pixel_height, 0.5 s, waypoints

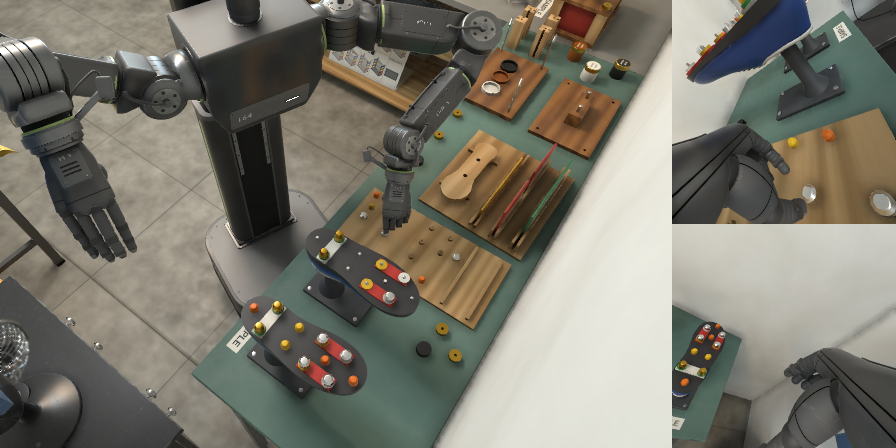R -284 538 362, 0 100 0, 52 0 -85, 81, tips 13 -10 103, 18 89 104, 3 90 105, -11 90 102, -24 88 86. L 136 957 642, 0 100 0, 11 0 99, 17, tips 12 -19 104, 13 -60 105, 6 -37 62, -8 -34 55, -18 -33 50. Base. Camera 1015, 1 83 55, 100 -2 0

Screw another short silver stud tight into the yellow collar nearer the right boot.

R114219476500500500500 L384231021500500500501t500500500i500500500m500501500l500500500 B500500500
